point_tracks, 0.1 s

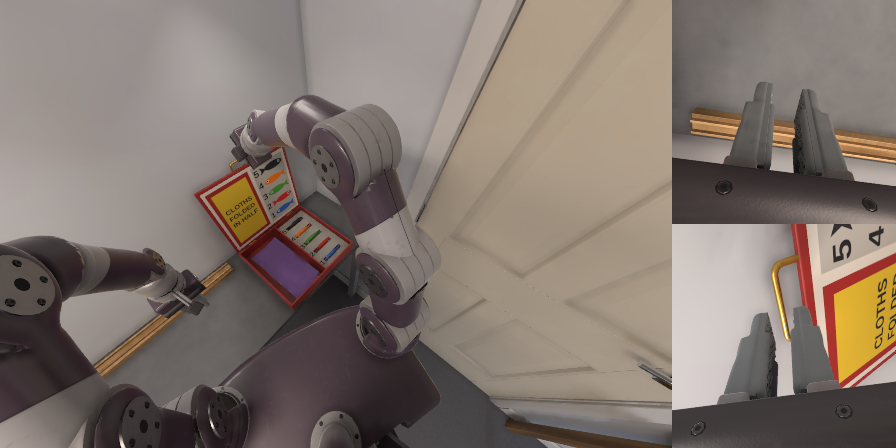R -267 -194 644, -56 0 83, 51 79 34, 16. L -367 219 598, 1 60 80, -65 61 -45, 19. Base. Camera 796, 0 -60 -80
0: (252.9, 143.1, 0.544)
1: (237.9, 149.8, 0.637)
2: (246.1, 161.2, 0.650)
10: (171.0, 288.4, 0.502)
11: (190.6, 310.6, 0.589)
12: (204.3, 299.2, 0.607)
base: (0.000, 0.000, 0.000)

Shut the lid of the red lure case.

0: (252.8, 143.2, 0.546)
1: (237.8, 149.9, 0.639)
2: (246.0, 161.2, 0.651)
10: (171.2, 287.6, 0.504)
11: (190.7, 309.9, 0.591)
12: (204.4, 298.5, 0.609)
